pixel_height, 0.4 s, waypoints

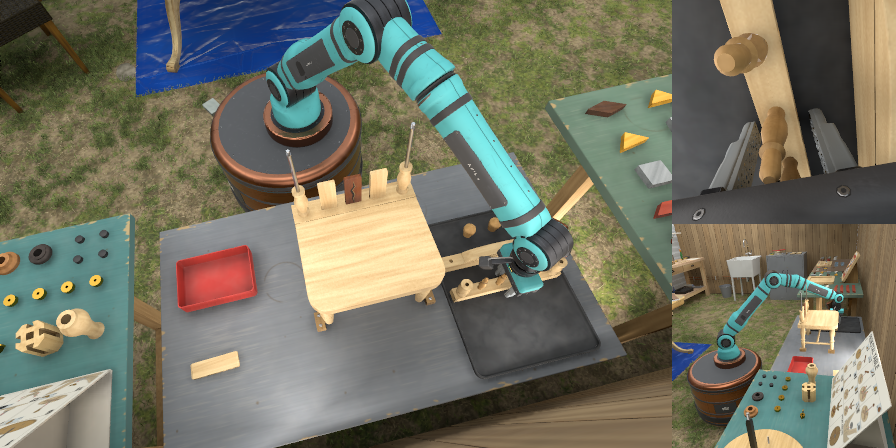R 364 949 323, 0 100 0, -22 0 98, 46. Base. Camera 970, -5 88 46, 100 6 0

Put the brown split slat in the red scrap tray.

R505282021 B500500500
